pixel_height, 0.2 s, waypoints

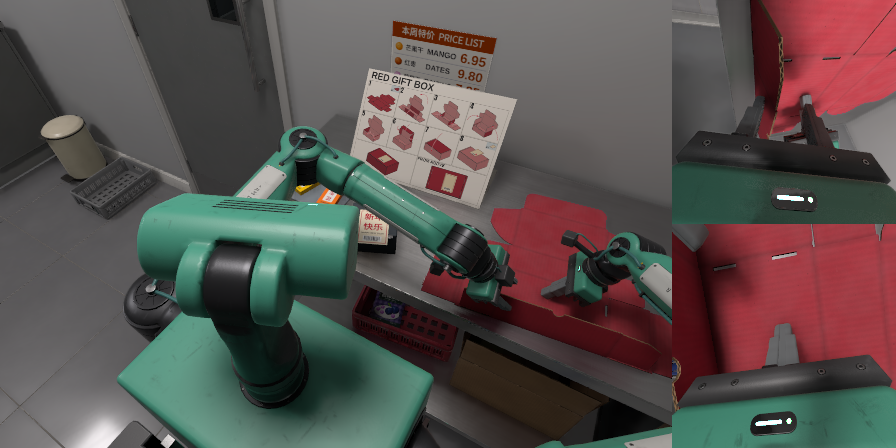R 443 810 527, -42 89 20, 42 -1 91, 0. L 329 755 494, 61 79 4, 39 -34 86, 50. Base. Camera 828, -4 73 69, 100 5 0

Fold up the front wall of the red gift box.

R547294012499500500501 L506307062497500502500 B500500500
